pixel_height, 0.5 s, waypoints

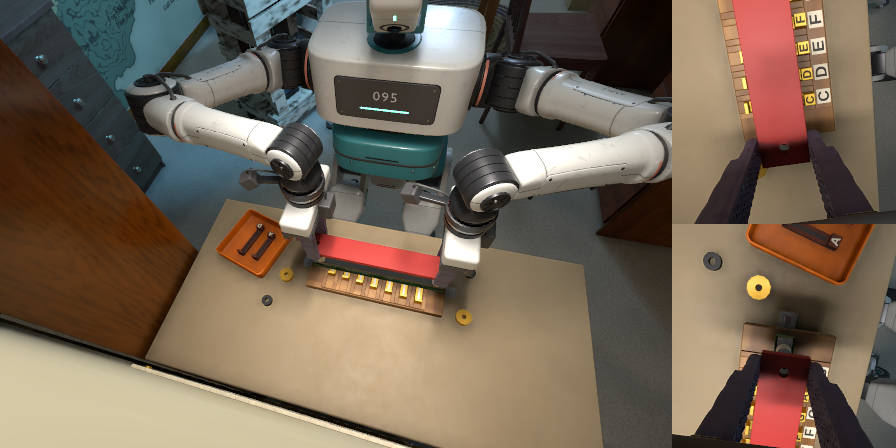R -82 599 325, 0 100 0, 26 0 97, 45. L 157 599 262, 0 100 0, 26 0 97, 45. Base. Camera 715, -6 85 52, 100 7 0

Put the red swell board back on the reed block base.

R317242110500500500490 L442267110500500500490 B500500500
